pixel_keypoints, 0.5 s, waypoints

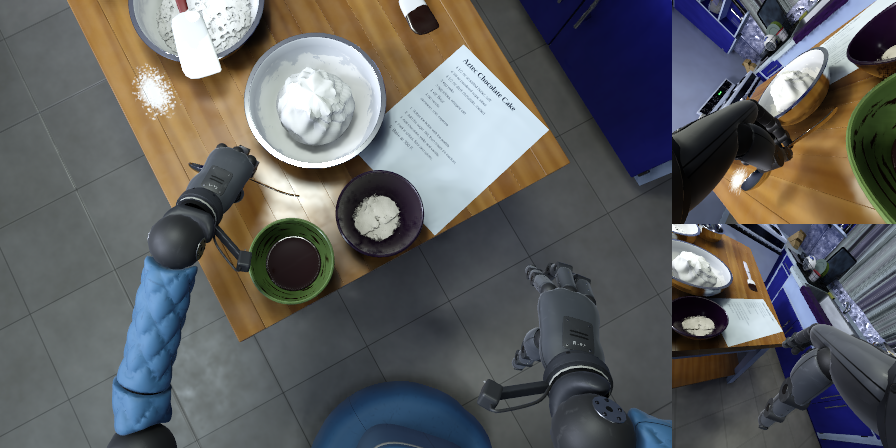R 251 120 736, 0 15 99, 29 -95 14, 96, tips 17 -13 122, 29 106 124, 6 107 125, -18 107 121. L -152 -78 938, -1 -7 100, -41 91 6, 0, tips 16 -41 122, 24 -54 124, 6 -53 123, -13 -41 58. Camera 976, 0 -15 -99

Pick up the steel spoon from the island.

R730640501 L390416457401429463406411463t503477489i499514494m500511494r500500500
